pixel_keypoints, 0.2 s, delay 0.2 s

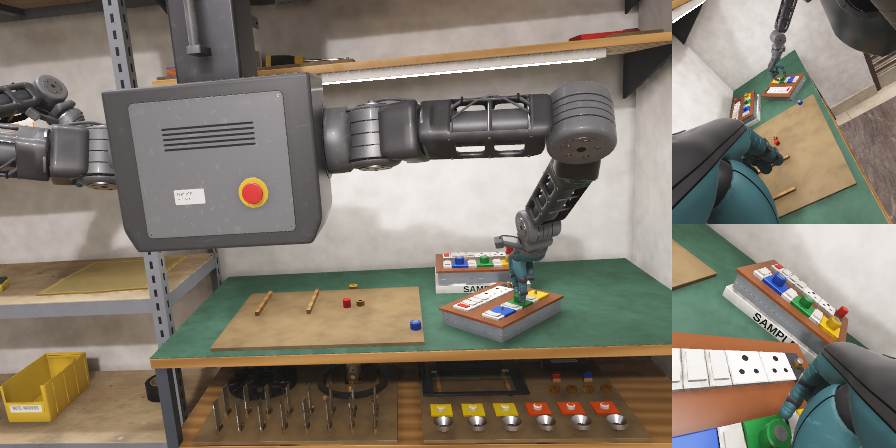R 435 164 1311, 9 97 23, 8 -24 97, 20, tips 15 23 124, 15 71 125, 6 43 71, -10 41 63. L -527 -101 1263, 8 97 23, -99 9 -5, 96, tips 15 12 123, 21 -106 124, 4 -106 125, -13 -107 122. Base. Camera 538, -8 -97 -21

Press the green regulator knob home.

R679518493681597489679587494t500500500i500499500m500500503r500500502 L262354500t500500500r500501500
